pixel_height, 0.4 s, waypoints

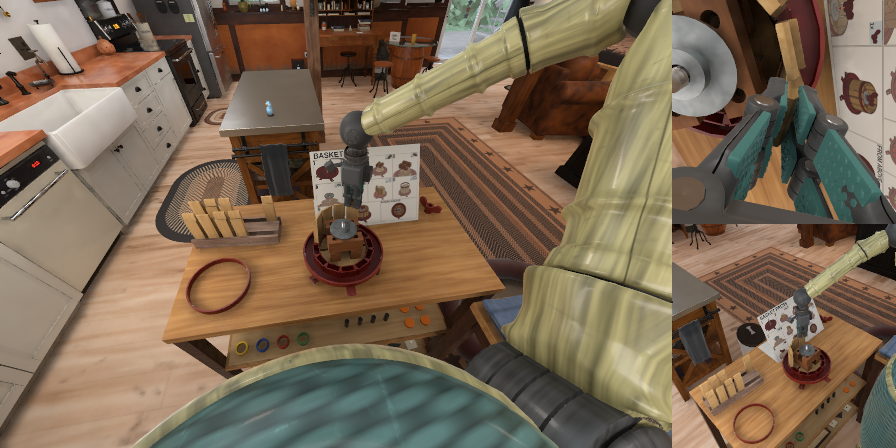R 54 493 572, 1 100 1, 36 -1 93, 8. Base. Camera 705, 0 72 69, 100 0 0

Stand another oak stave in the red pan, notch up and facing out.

R352202203500500501492 B500500500
